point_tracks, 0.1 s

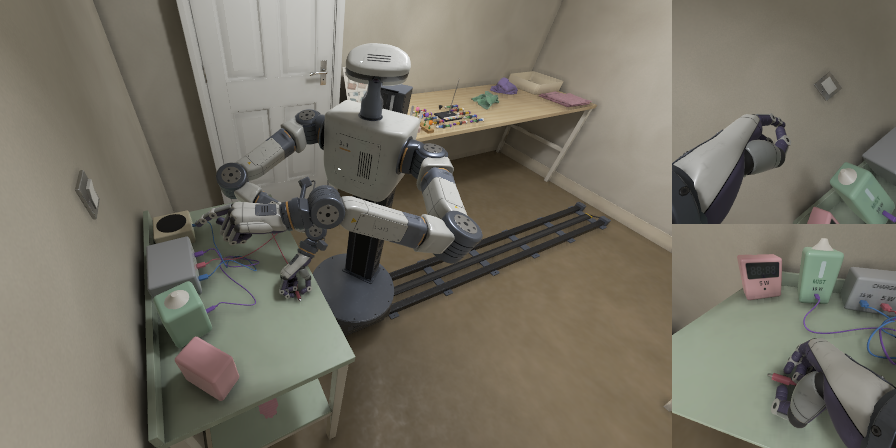R -123 235 997, 17 97 19, -92 22 -33, 9, tips 17 30 106, 18 64 108, 6 43 74, -10 40 66, -21 39 60. L -229 33 649, -67 63 40, 72 42 55, 0, tips 33 -78 95, 29 -109 121, 5 -40 63, -10 -37 59, -22 -37 54. Base. Camera 1598, 5 -75 -66
0: (289.9, 260.7, 0.974)
1: (301.3, 294.5, 1.001)
2: (292.7, 297.2, 0.992)
3: (0.017, 0.030, 0.106)
4: (0.018, 0.064, 0.108)
5: (0.006, 0.043, 0.074)
6: (-0.010, 0.040, 0.066)
7: (-0.021, 0.039, 0.060)
10: (259.0, 201.6, 0.601)
11: (230.6, 240.8, 0.654)
12: (221.9, 237.0, 0.643)
13: (0.033, -0.078, 0.095)
14: (0.029, -0.109, 0.121)
15: (0.005, -0.040, 0.063)
16: (-0.010, -0.037, 0.059)
17: (-0.022, -0.037, 0.054)
base: (0.000, 0.000, 0.000)

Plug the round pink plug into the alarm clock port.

0: (289.9, 260.9, 0.974)
1: (300.7, 294.9, 1.001)
2: (293.3, 297.2, 0.993)
3: (0.017, 0.034, 0.106)
4: (0.018, 0.059, 0.108)
5: (0.006, 0.044, 0.074)
10: (258.9, 201.8, 0.601)
11: (230.5, 240.9, 0.654)
12: (221.8, 237.2, 0.643)
14: (0.029, -0.110, 0.122)
16: (-0.010, -0.038, 0.059)
